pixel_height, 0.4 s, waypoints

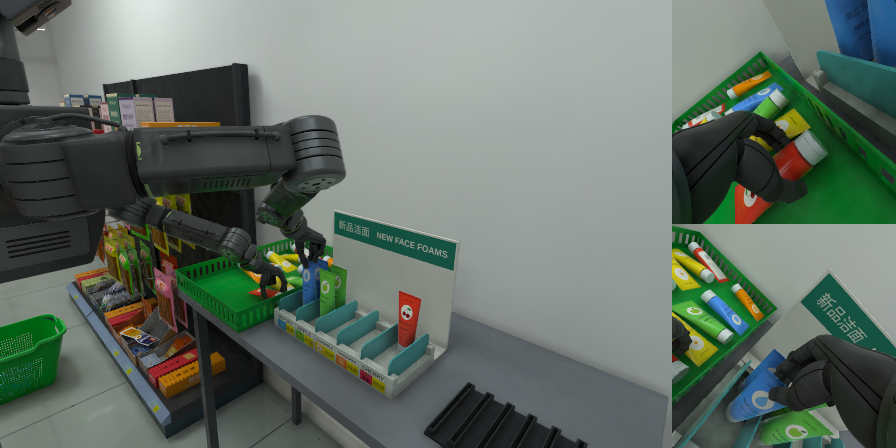R -65 365 879, 3 100 4, 67 -5 74, 2, tips 13 31 105, 20 46 105, 7 45 105, -8 36 47, -18 35 43. L -175 509 978, 9 99 -9, -70 0 -71, 44, tips 13 -11 105, 20 -68 106, 6 -67 105, -8 -34 55, -18 -33 50. Base. Camera 535, 0 28 96, 100 -1 0

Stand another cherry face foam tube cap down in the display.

R307263166500495500498t500515495i499496499m498490494r500499500l501499501 L273294026499500499501t500500500i500501500m500500500r500500500l500500500 B500499501
